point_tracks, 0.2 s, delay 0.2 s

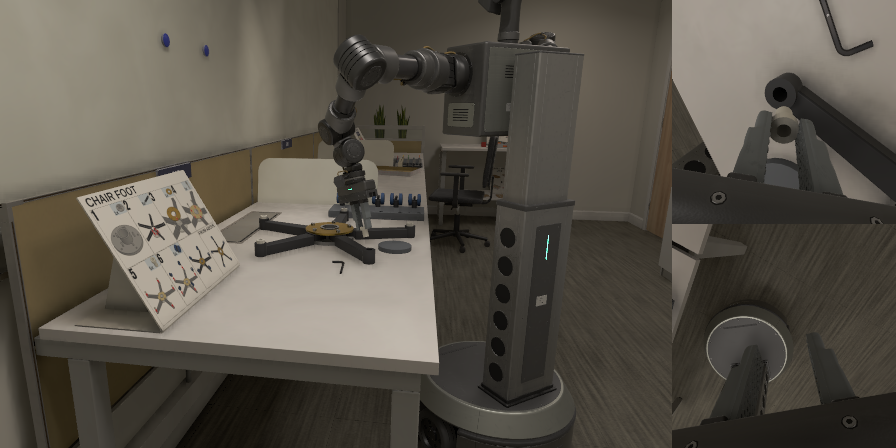R 610 -397 2046, 0 97 24, 84 -13 52, 38. L 79 3 1360, 21 98 3, -69 12 71, 22. Base. Camera 429, 0 -97 -24
0: (479.7, 101.3, 2.017)
1: (472.8, 130.4, 2.031)
2: (482.2, 130.0, 2.061)
10: (354.0, 182.7, 1.356)
11: (357.3, 224.9, 1.375)
12: (368.1, 223.2, 1.345)
base: (0.000, 0.000, 0.000)

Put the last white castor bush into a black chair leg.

0: (479.5, 101.3, 2.017)
1: (472.7, 130.4, 2.031)
2: (482.1, 130.0, 2.061)
10: (356.9, 187.7, 1.345)
11: (363.3, 229.8, 1.355)
12: (368.6, 228.9, 1.341)
